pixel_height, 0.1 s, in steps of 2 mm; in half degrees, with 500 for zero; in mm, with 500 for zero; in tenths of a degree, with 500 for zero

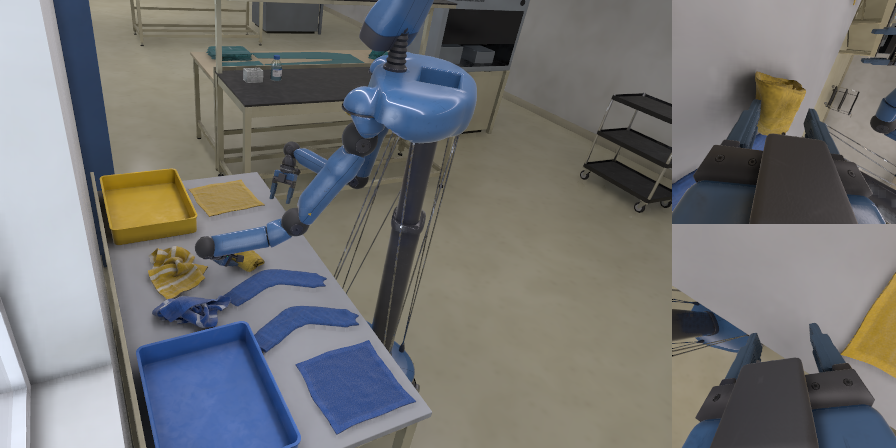R -130 1119 1920, -15 90 -40, -93 0 36, 70. L -252 1159 1533, 38 60 70, 41 -79 46, 64. Base. Camera 2045, 6 54 84, 99 -11 0

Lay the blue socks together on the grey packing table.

R279198463 L237253446491500508502 B500500500
